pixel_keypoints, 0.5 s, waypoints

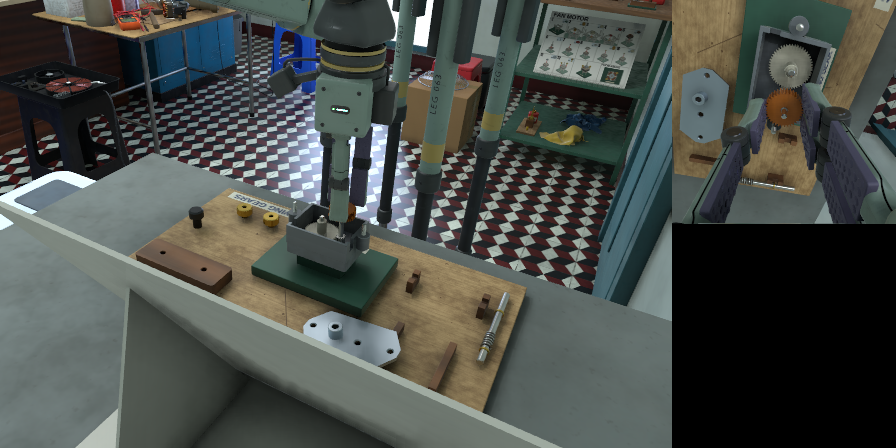R 9 -30 614, -5 83 55, 25 -52 81, 28. Camera 437, 5 -83 -55

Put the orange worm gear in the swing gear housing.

R512324512504479530508466492
